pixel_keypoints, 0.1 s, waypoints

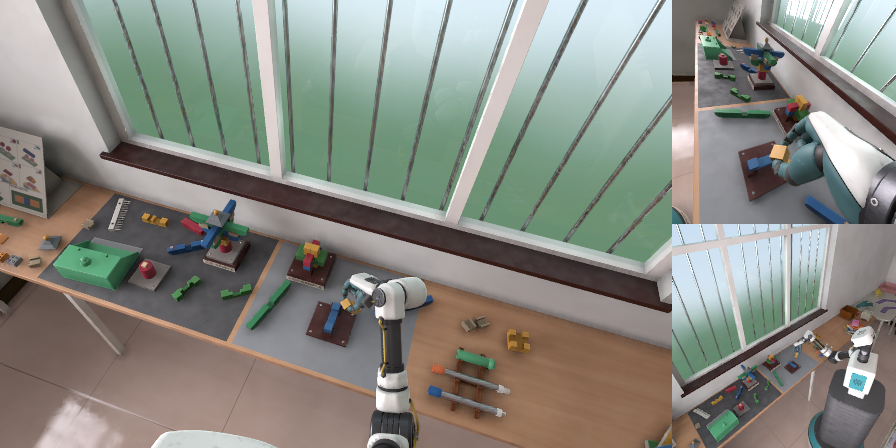R 34 220 1178, -40 67 63, -47 -74 49, 9, tips 15 31 124, 16 65 125, 7 45 63, -10 42 56, -22 42 51. Base. Camera 1228, 4 -64 -77

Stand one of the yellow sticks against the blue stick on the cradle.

R519570507495609504493599502t501511497i501489497m500499500r500500500l501500500 B500500500
